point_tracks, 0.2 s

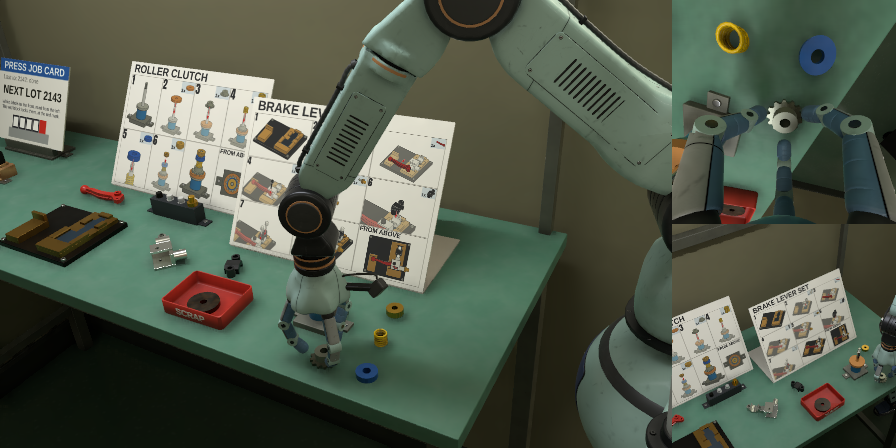R -20 188 1043, 7 86 51, -63 43 -65, 45, tips 0 -30 147, 27 15 146, -27 16 147. Base. Camera 714, -7 -86 -50
0: (315.8, 281.3, 0.982)
1: (335.4, 333.1, 1.065)
2: (308.3, 356.3, 1.022)
3: (0.000, -0.030, 0.147)
4: (0.027, 0.015, 0.146)
5: (-0.027, 0.016, 0.147)
base: (0.000, 0.000, 0.000)

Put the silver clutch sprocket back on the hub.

0: (316.3, 284.7, 0.985)
1: (334.9, 336.7, 1.067)
2: (309.4, 358.6, 1.026)
3: (0.000, -0.028, 0.146)
4: (0.026, 0.014, 0.146)
5: (-0.025, 0.015, 0.147)
